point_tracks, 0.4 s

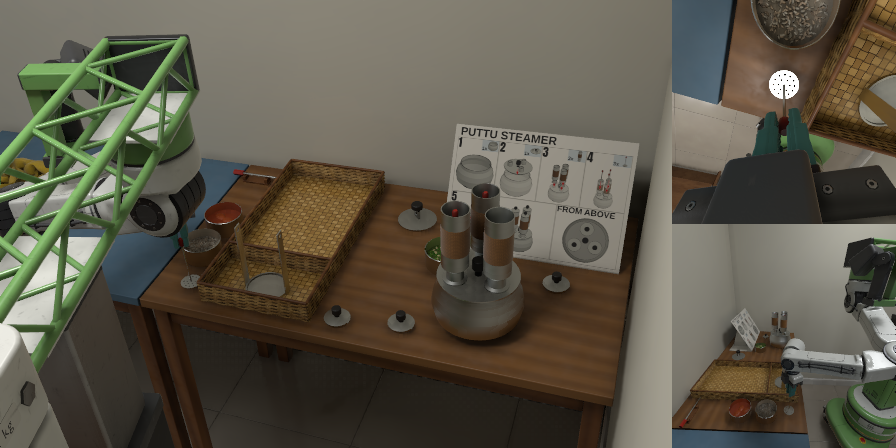R -362 38 1895, 8 81 58, 98 -16 8, 12. Base. Camera 1249, -8 -81 -59
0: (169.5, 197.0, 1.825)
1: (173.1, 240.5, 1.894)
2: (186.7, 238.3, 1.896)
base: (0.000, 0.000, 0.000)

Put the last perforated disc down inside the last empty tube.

0: (163.6, 164.6, 1.773)
1: (170.0, 210.1, 1.842)
2: (178.8, 208.7, 1.844)
